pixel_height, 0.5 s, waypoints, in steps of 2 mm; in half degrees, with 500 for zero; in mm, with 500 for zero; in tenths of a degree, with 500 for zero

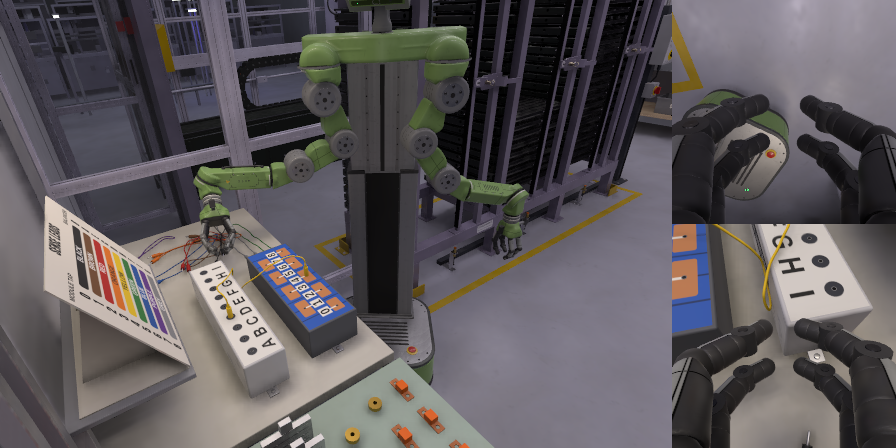R -398 649 1039, 23 62 -75, -94 -6 -34, 16, tips 18 -16 147, 18 16 146, -18 15 146, -18 -16 146. L 627 917 1332, 1 100 0, 37 0 -93, 24, tips 18 20 146, 18 -20 147, -18 -20 147, -18 20 147. Base. Camera 1586, -3 49 87, 100 6 0

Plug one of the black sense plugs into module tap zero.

R212248439475525488501t500500501i500500500m500500500r500500500 L504252335500500500499i500500500m500500500r500500500 B500500500
